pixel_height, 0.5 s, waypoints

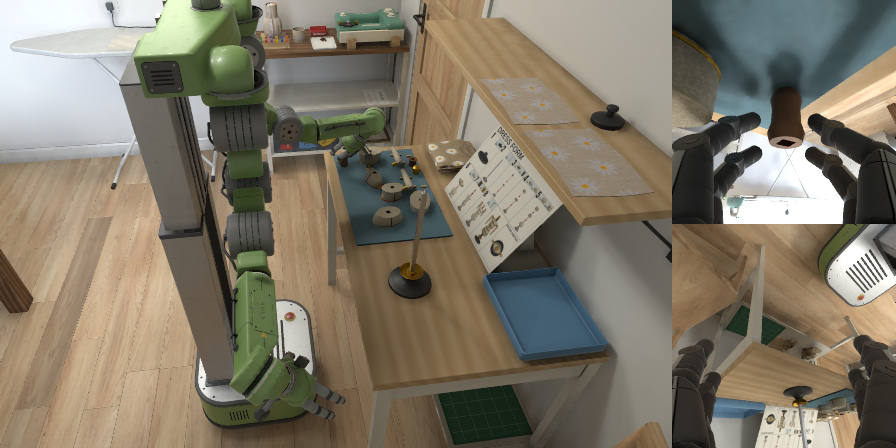R -50 928 521, 30 86 42, -74 -6 67, 126, tips 18 -74 147, 18 74 147, -18 74 147, -18 -74 147. L 31 995 1514, -40 81 43, -73 0 -68, 43, tips 19 29 146, 18 -30 146, -18 -29 146, -18 30 147. Base. Camera 1049, 0 67 75, 100 -1 0

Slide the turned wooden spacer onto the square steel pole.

R309383121i500500500m500500500r500500500 L341153054500500500470t500487500i500513500m500514500r500485500 B500500500
